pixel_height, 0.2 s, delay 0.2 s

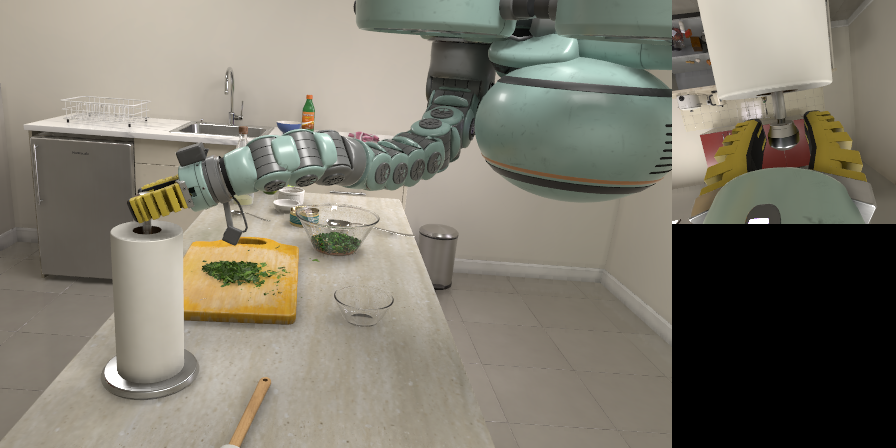R -258 225 775, -93 35 -9, 10 0 -99, 43. Camera 504, 2 29 96, 100 -7 0

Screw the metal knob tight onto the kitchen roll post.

R143201279500462500499
